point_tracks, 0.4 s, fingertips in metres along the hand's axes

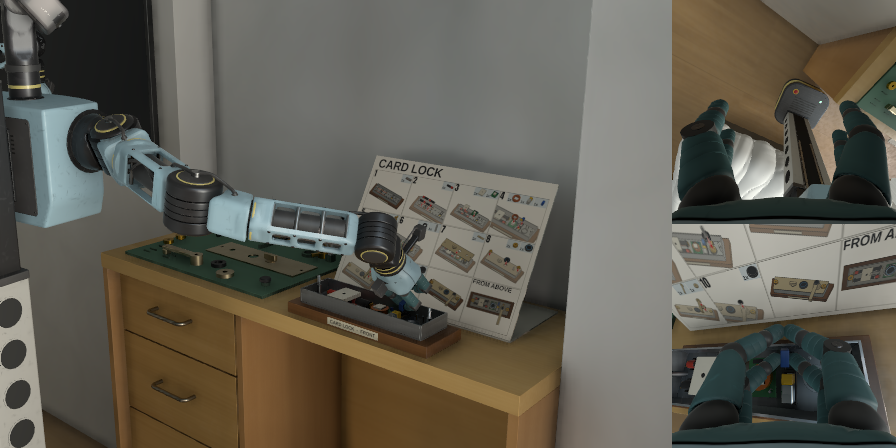R 133 129 1536, 31 48 82, 74 42 -52, 0, tips 19 -6 131, 19 7 131, -19 12 131, -19 -10 131. L -728 -211 2038, 0 96 28, 98 5 -17, 112, tips 19 66 131, 19 -66 131, -19 -66 131, -19 66 131. Base. Camera 613, 0 -96 -27
0: (390.9, 264.4, 1.438)
1: (403.1, 290.5, 1.542)
2: (411.7, 295.6, 1.531)
3 thumb: (0.019, -0.006, 0.131)
4 index: (0.019, 0.007, 0.131)
5 middle: (-0.019, 0.012, 0.131)
6 ring: (-0.019, -0.010, 0.131)
10: (32.0, 87.1, 2.005)
11: (61.8, 137.5, 2.027)
12: (11.9, 135.7, 2.049)
13 thumb: (0.019, 0.066, 0.131)
14 index: (0.019, -0.066, 0.131)
15 middle: (-0.019, -0.066, 0.131)
16 ring: (-0.019, 0.066, 0.131)
base: (0.000, 0.000, 0.000)

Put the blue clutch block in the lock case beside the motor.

0: (389.3, 267.7, 1.438)
1: (402.8, 293.2, 1.542)
2: (411.5, 298.0, 1.531)
3 thumb: (0.019, -0.004, 0.129)
4 index: (0.019, 0.004, 0.129)
5 middle: (-0.019, 0.006, 0.129)
6 ring: (-0.019, -0.005, 0.129)
10: (32.1, 87.1, 2.005)
11: (61.9, 137.5, 2.027)
12: (12.0, 135.7, 2.049)
